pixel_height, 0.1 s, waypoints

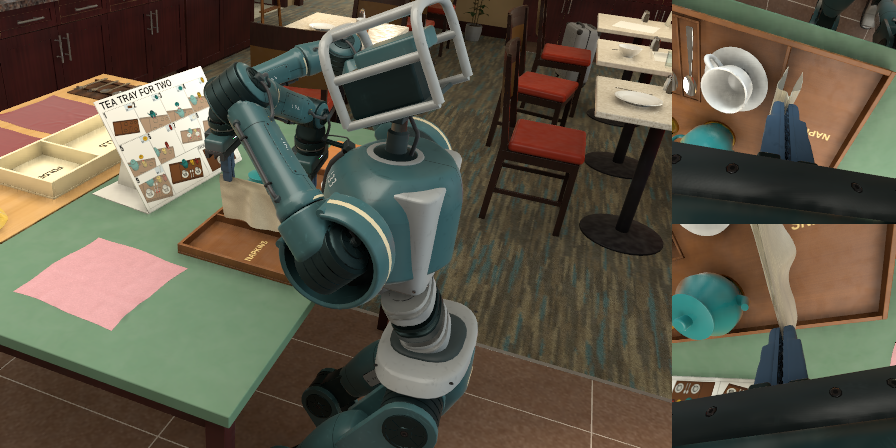R -201 655 1354, 6 99 13, -32 14 -94, 2. L -6 655 1282, 5 99 13, -32 14 -94, 2. Base. Camera 810, 4 49 87, 100 -8 0

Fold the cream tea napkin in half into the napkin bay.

R227174156500502501498 L310194154500501499498 B500500500
